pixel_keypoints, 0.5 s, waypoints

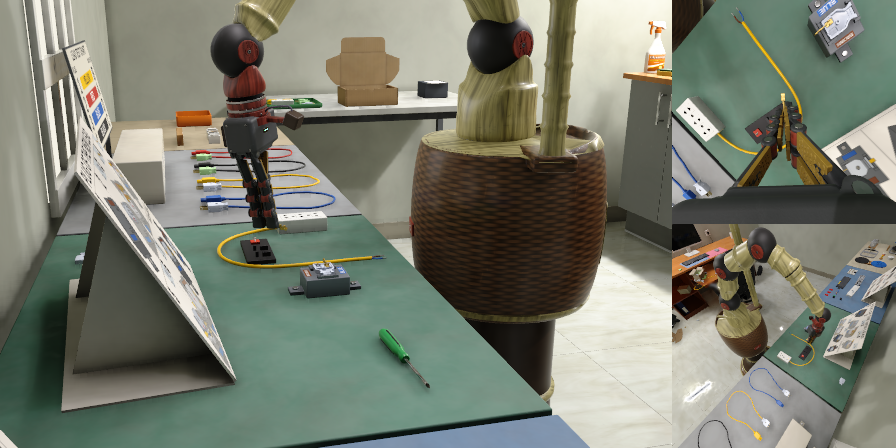R -117 -12 1219, 13 93 35, -35 37 -86, 0. Base. Camera 419, -1 -96 -29

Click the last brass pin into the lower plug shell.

R455398443471502446457507451 B500500500
